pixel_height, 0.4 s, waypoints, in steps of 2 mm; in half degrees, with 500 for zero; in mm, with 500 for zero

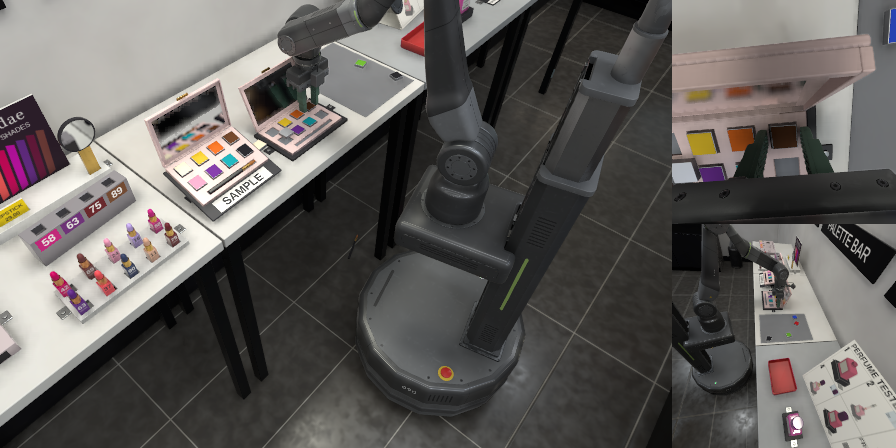R -63 823 1115, 0 100 0, 65 0 76, 36. Camera 1708, 1 77 64, 100 -1 0

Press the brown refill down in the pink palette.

R308104441500500500500
